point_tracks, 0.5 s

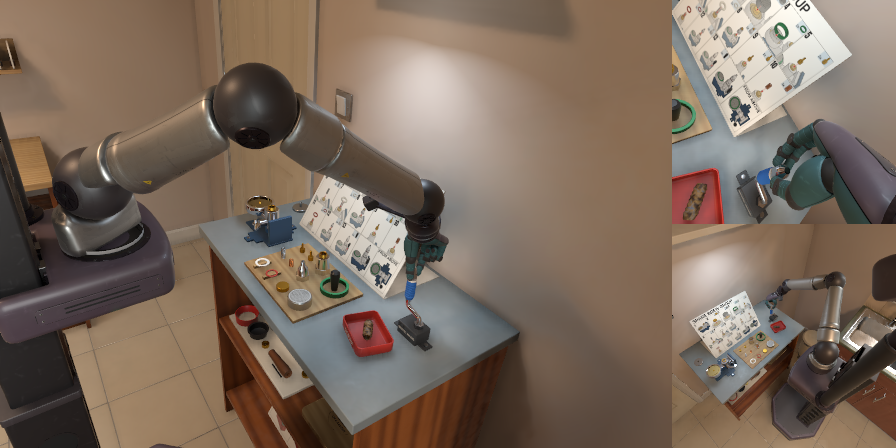R 164 100 968, -9 89 44, 43 -36 82, 12, tips 15 32 124, 24 57 125, 6 60 125, -10 42 58, -22 41 52. Base. Camera 713, 6 -87 -49
0: (421.8, 219.7, 0.915)
1: (409.6, 273.5, 0.955)
2: (414.0, 266.8, 0.981)
3: (0.015, 0.032, 0.124)
4: (0.024, 0.057, 0.125)
5: (0.006, 0.060, 0.125)
6: (-0.010, 0.042, 0.058)
7: (-0.022, 0.041, 0.052)
base: (0.000, 0.000, 0.000)

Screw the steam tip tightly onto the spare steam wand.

0: (424.0, 221.7, 0.910)
1: (407.9, 270.7, 0.966)
2: (416.8, 270.8, 0.970)
3: (0.015, 0.039, 0.122)
4: (0.023, 0.056, 0.124)
5: (0.006, 0.057, 0.124)
7: (-0.021, 0.041, 0.053)
